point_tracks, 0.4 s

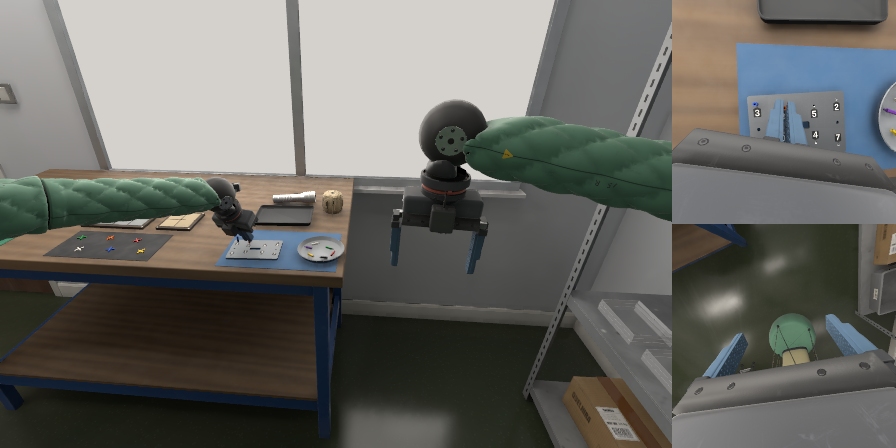R 158 61 560, 0 88 47, 98 9 -17, 110. L -265 38 1020, 15 54 83, 95 14 -27, 4. Camera 549, 0 -88 -47
0: (441.6, 192.7, 0.503)
1: (391.2, 255.9, 0.571)
2: (472.3, 264.1, 0.549)
10: (230.6, 213.3, 0.921)
11: (250.5, 236.2, 1.017)
12: (243.3, 235.0, 1.024)

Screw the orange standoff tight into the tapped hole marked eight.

0: (441.4, 192.9, 0.503)
1: (391.1, 256.0, 0.570)
2: (472.2, 264.3, 0.549)
10: (222.0, 210.4, 0.939)
11: (247.9, 236.9, 1.016)
12: (244.6, 234.4, 1.029)
